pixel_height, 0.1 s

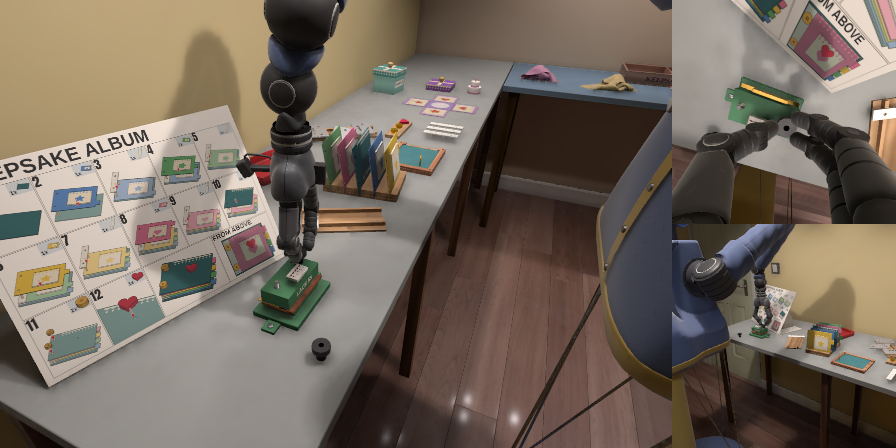R -61 414 584, 1 100 0, 14 -1 99, 15, tips 0 -19 176, 15 18 177, -15 19 178. Base. Camera 509, 1 54 84, 100 -1 0

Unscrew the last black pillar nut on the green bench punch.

R297245094500448500485t500505498i500495499m500496498 B500500500
